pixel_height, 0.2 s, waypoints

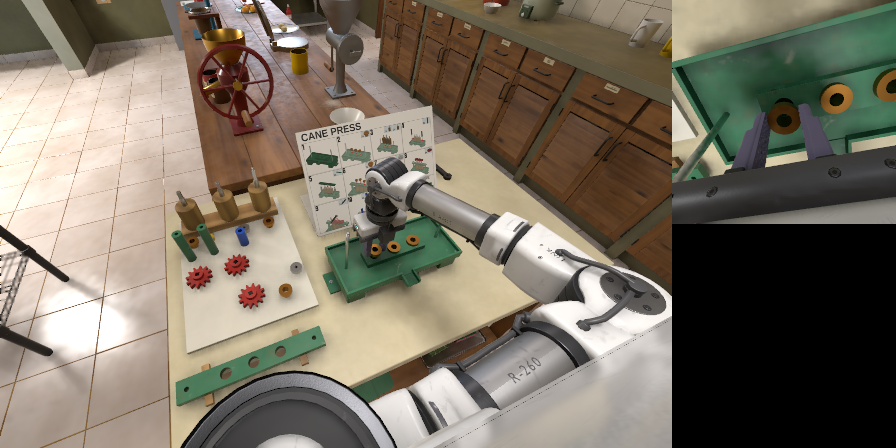R 97 582 432, 0 100 0, 93 0 37, 32. Base. Head -22 49. Camera 680, 0 75 66, 100 0 0

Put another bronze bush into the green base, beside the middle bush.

R374247097500500500468
